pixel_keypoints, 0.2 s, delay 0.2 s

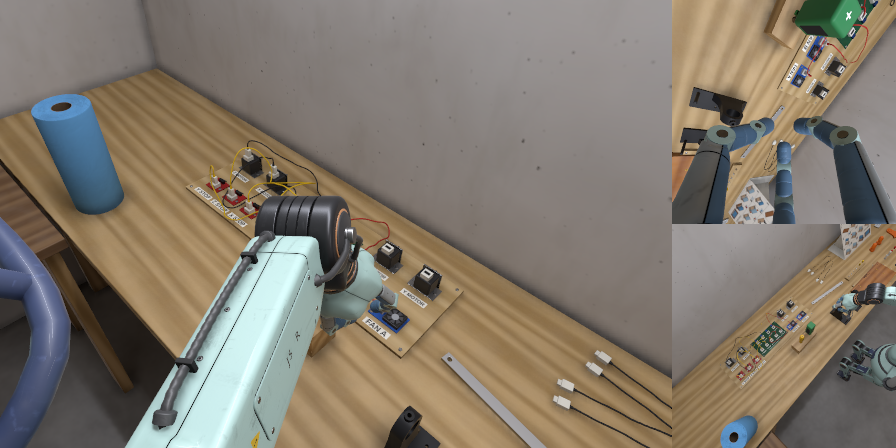R 35 113 641, 25 41 88, 63 -75 17, 27, tips 0 -21 147, 18 11 146, -18 11 147. Base. Camera 1679, 4 -73 -69

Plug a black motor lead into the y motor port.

Rt500500500i500500500m500501500 B500439501
